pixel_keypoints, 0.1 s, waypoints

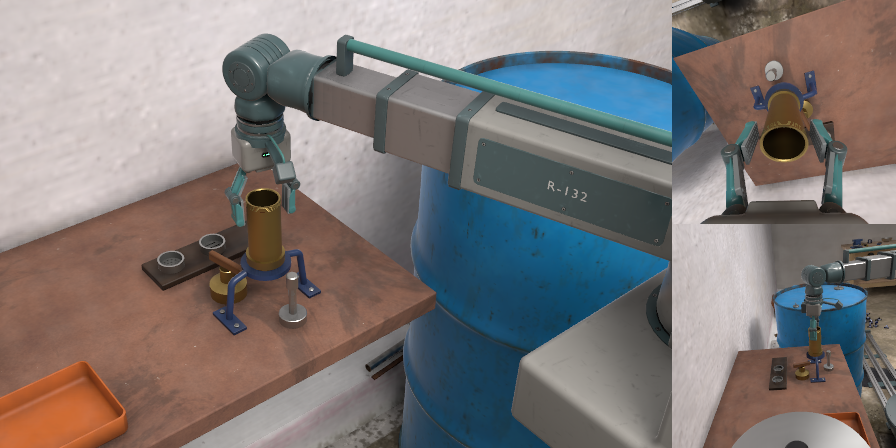R -105 -21 1317, -2 80 59, -90 24 -35, 65. Camera 929, 1 -81 -58

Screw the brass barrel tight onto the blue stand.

R424370501454467500400488500
